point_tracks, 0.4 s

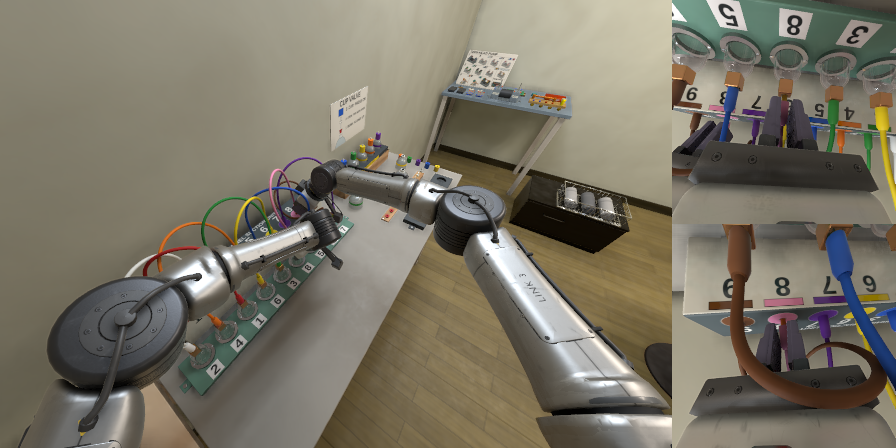R -114 -52 704, -56 41 72, -34 68 -65, 12. L -111 62 635, -44 28 85, -64 56 -52, 12. Base. Camera 605, 0 -69 -73
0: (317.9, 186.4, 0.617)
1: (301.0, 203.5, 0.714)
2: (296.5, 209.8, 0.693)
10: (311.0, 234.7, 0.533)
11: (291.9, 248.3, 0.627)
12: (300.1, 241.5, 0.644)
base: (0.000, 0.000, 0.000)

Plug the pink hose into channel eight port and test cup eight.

0: (318.1, 189.0, 0.623)
1: (300.8, 206.9, 0.716)
2: (298.0, 210.9, 0.703)
10: (310.9, 237.2, 0.539)
11: (293.8, 249.4, 0.636)
12: (298.9, 245.1, 0.646)
